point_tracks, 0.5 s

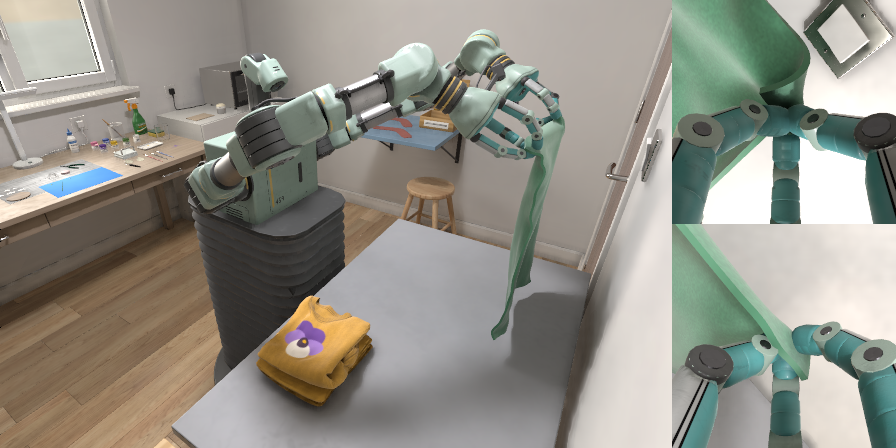R 336 -133 692, 83 55 1, -20 32 -93, 0, tips 0 -5 147, 11 8 146, -4 4 148. L 467 -230 853, 53 76 -37, 84 -42 34, 1, tips 0 9 144, 5 0 141, -10 -4 143. Base. Camera 1483, -2 -87 -50
0: (470.4, 108.9, 0.691)
1: (526.2, 146.1, 0.702)
2: (529.0, 147.7, 0.683)
3: (0.000, -0.005, 0.147)
4: (0.011, 0.008, 0.146)
5: (-0.004, 0.004, 0.148)
10: (513.0, 81.1, 0.897)
11: (555.2, 114.6, 0.856)
12: (548.9, 117.8, 0.849)
13: (0.000, 0.009, 0.144)
14: (0.005, 0.000, 0.141)
15: (-0.010, -0.004, 0.143)
base: (0.000, 0.000, 0.000)

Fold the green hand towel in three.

0: (489.6, 129.7, 0.683)
1: (540.8, 170.4, 0.707)
2: (549.6, 174.9, 0.654)
3: (0.000, 0.022, 0.129)
4: (-0.020, -0.011, 0.122)
5: (0.029, -0.017, 0.117)
10: (527.6, 98.4, 0.882)
11: (571.7, 133.8, 0.847)
12: (561.7, 139.3, 0.836)
13: (0.000, -0.009, 0.132)
14: (-0.015, 0.009, 0.125)
15: (0.014, 0.009, 0.125)
